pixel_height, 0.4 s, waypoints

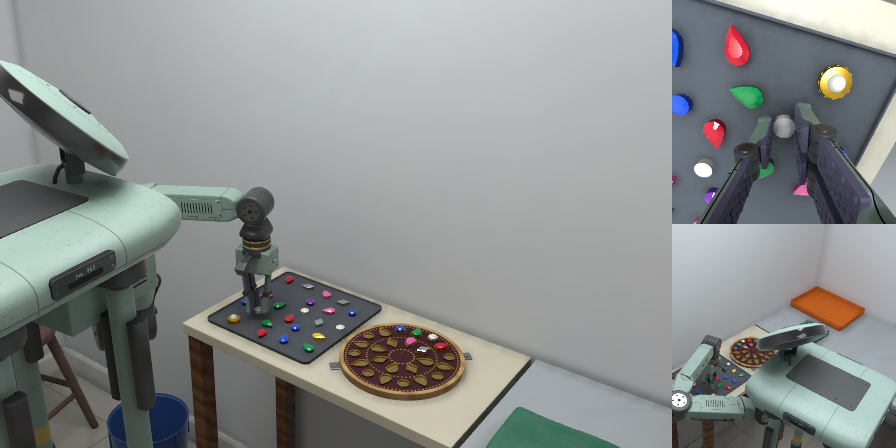R -164 872 1506, 0 100 0, -93 0 37, 18. Base. Camera 913, 1 41 91, 100 -2 0

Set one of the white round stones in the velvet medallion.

R301316069500508500497
